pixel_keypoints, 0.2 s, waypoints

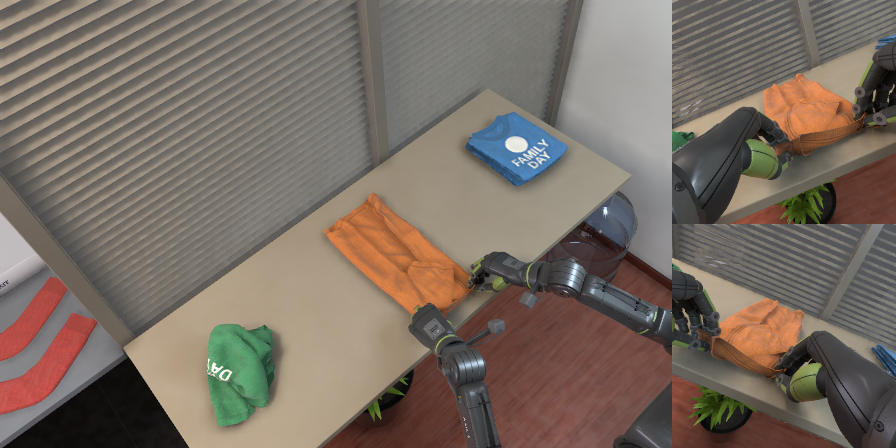R 329 146 1444, -37 54 76, -63 -75 22, 0, tips 16 46 121, 22 57 126, 4 56 125, -12 50 122, -27 53 109. L 224 219 1408, 15 15 98, 63 75 -21, 1, tips 16 -42 123, 21 -58 125, 4 -59 125, -12 -54 121, -28 -55 109. Base. Camera 1290, -12 -60 -79

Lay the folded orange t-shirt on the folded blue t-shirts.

R671558497643598498637588497t502520490i498482493m501492496r500500500l500499500 L599645497599646499594638497t501492497i500506498m500503499r500500500l500500500 B500500500
